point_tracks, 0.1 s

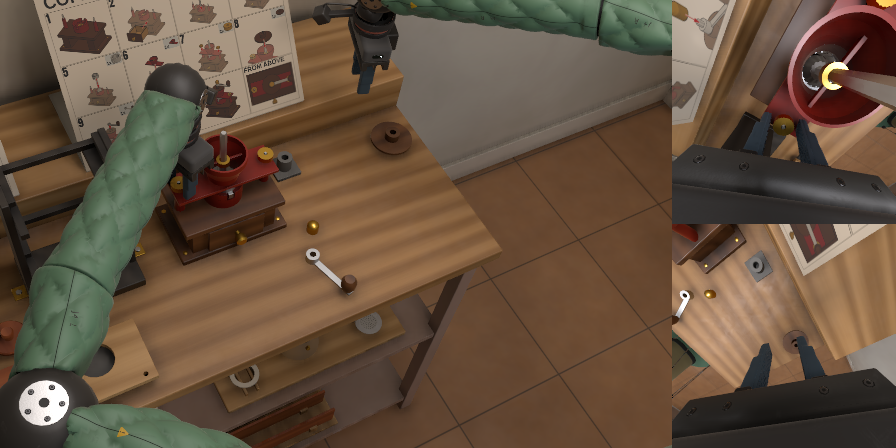R 44 -256 1512, -12 56 82, -19 -82 54, 36. L -254 -67 1397, -12 57 81, 75 59 -30, 36. Camera 2065, 12 -56 -82
0: (370.8, 25.2, 1.414)
1: (363.3, 88.4, 1.497)
2: (356.7, 65.1, 1.527)
10: (176.5, 133.4, 1.299)
11: (190.4, 191.8, 1.388)
12: (166.4, 171.9, 1.405)

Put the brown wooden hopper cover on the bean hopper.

0: (371.3, 26.0, 1.416)
1: (363.9, 89.1, 1.499)
2: (357.2, 65.8, 1.529)
10: (176.1, 132.7, 1.297)
11: (190.1, 191.2, 1.387)
12: (166.1, 171.3, 1.403)
